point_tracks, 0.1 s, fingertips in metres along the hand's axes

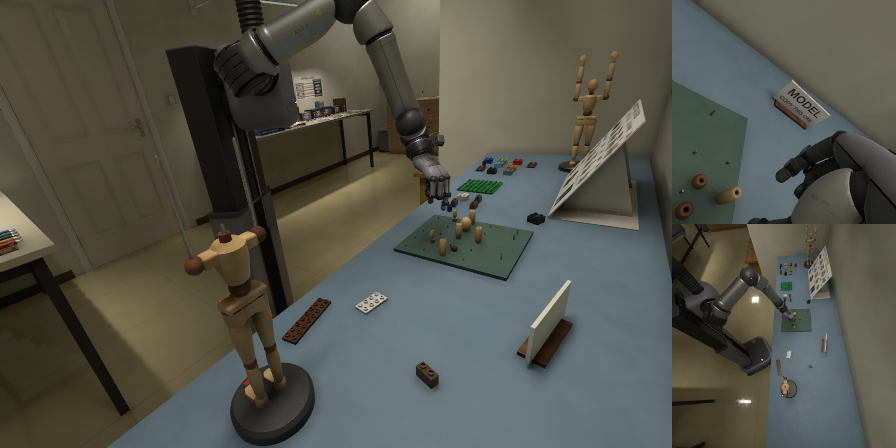R 240 -51 746, 11 91 40, 30 35 -89, 24, tips 12 14 105, 13 64 106, 6 37 62, -9 34 55. Base. Camera 1143, -12 -91 -40
0: (436.8, 150.7, 0.698)
1: (430.7, 198.7, 0.765)
2: (441.5, 204.1, 0.726)
3 thumb: (0.012, 0.014, 0.105)
4 index: (0.013, 0.064, 0.106)
5 middle: (0.006, 0.037, 0.062)
6 ring: (-0.009, 0.034, 0.055)
base: (0.000, 0.000, 0.000)

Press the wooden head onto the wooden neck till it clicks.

0: (452.1, 154.6, 0.736)
1: (444.5, 200.2, 0.803)
2: (457.2, 204.8, 0.766)
3 thumb: (0.013, 0.015, 0.105)
